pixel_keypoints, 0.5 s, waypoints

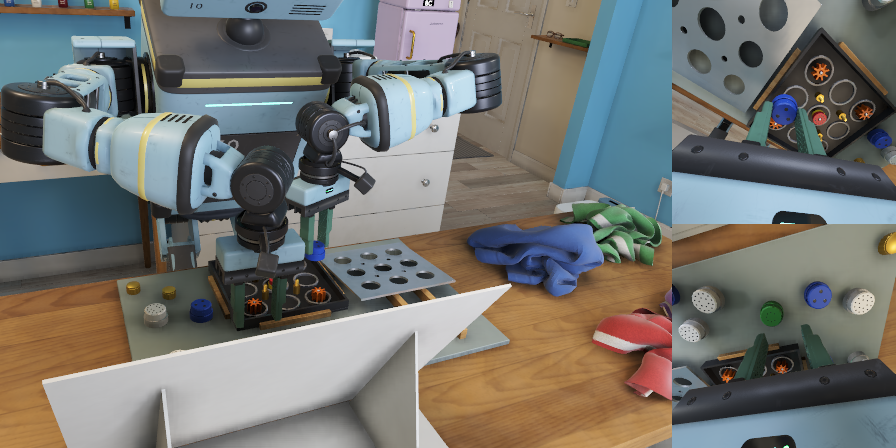R -112 128 810, -10 89 45, -90 11 -41, 45. L -36 33 991, -7 90 43, -65 29 -70, 31. Base. Camera 557, 8 -89 -44

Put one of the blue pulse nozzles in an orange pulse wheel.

R438542499456644498412656498 L461434540450529546468522532 B500500500
